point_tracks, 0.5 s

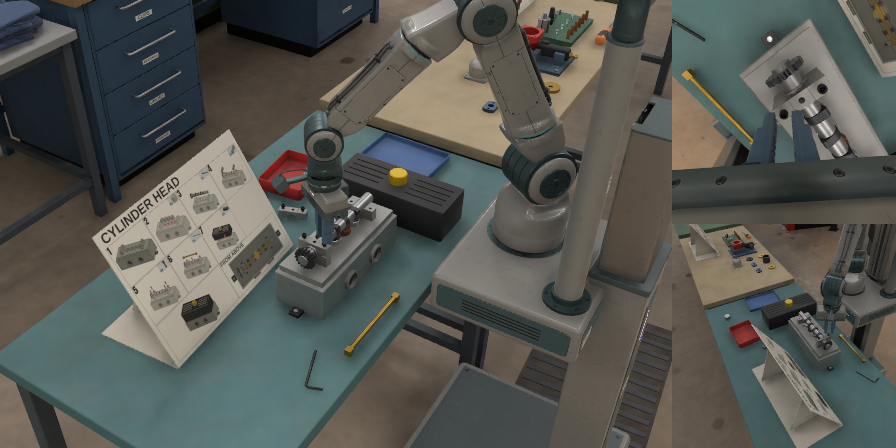R -23 20 1557, 0 79 62, -44 -55 70, 15. Camera 1144, 0 -79 -61
0: (323.1, 183.2, 1.483)
1: (327.4, 238.2, 1.545)
2: (319.7, 228.2, 1.570)

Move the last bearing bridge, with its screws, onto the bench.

0: (323.0, 188.8, 1.491)
1: (327.4, 243.2, 1.553)
2: (319.7, 233.2, 1.577)
